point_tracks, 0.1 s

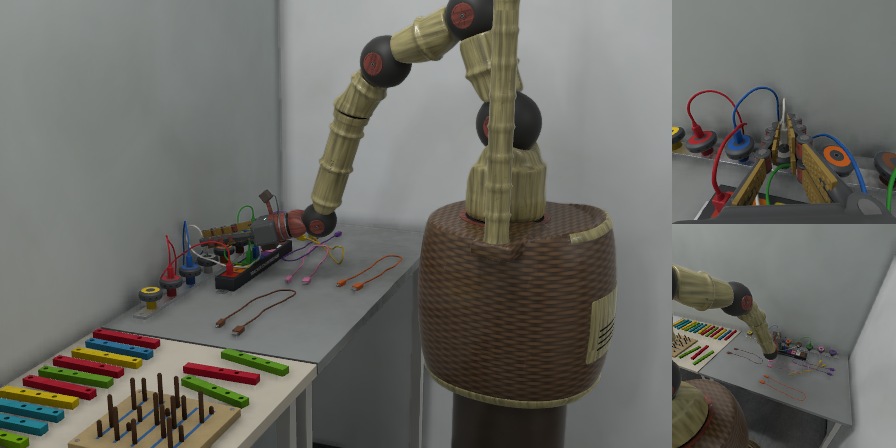R -305 39 2187, -96 17 22, 16 -29 94, 11. Base. Camera 734, 0 -96 -28
0: (255.1, 230.5, 2.160)
1: (206.2, 241.1, 2.172)
2: (210.0, 237.2, 2.201)
base: (0.000, 0.000, 0.000)

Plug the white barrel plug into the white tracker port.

0: (255.4, 232.1, 2.161)
1: (207.2, 242.0, 2.178)
2: (209.7, 239.4, 2.197)
